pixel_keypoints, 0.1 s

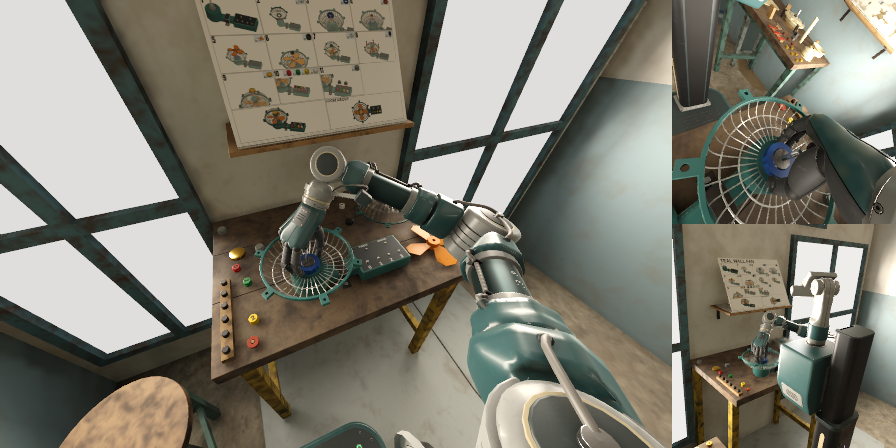R -66 87 521, 2 75 66, -66 51 -56, 49, tips 15 13 124, 24 76 126, 7 77 126, -10 40 66, -22 39 59. Base. Head -21 43. Camera 498, -2 -75 -66

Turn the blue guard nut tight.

R464496500480550475460559526t501520497i499490498m499490497r500500497l501500497 B500500500
